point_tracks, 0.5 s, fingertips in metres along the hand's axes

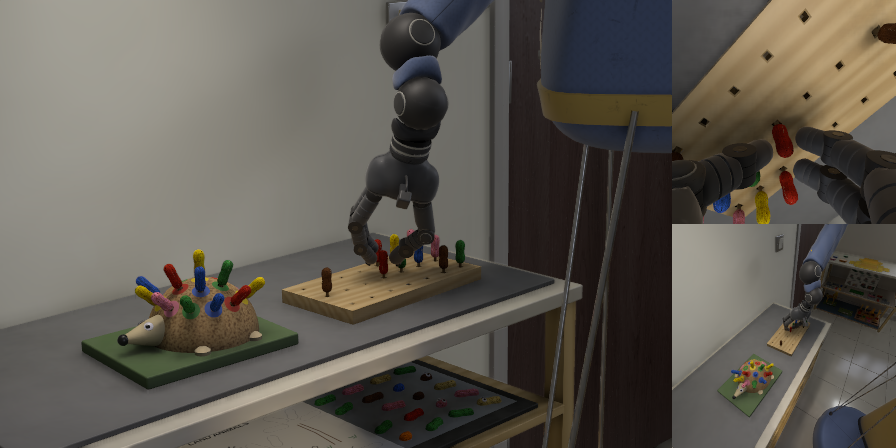R 77 42 1775, -18 83 53, -98 -21 -1, 18, tips 0 -21 177, 15 19 178, -15 19 178. Base. Camera 1357, -3 -97 -25
0: (399.5, 185.3, 1.711)
1: (395.2, 251.8, 1.775)
2: (371.8, 246.8, 1.774)
3 thumb: (0.000, -0.021, 0.177)
4 index: (0.015, 0.019, 0.178)
5 middle: (-0.015, 0.019, 0.178)
base: (0.000, 0.000, 0.000)

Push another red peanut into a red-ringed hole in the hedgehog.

0: (399.9, 184.9, 1.710)
1: (390.0, 250.3, 1.774)
2: (377.6, 247.7, 1.774)
3 thumb: (0.000, -0.014, 0.177)
4 index: (0.015, 0.008, 0.176)
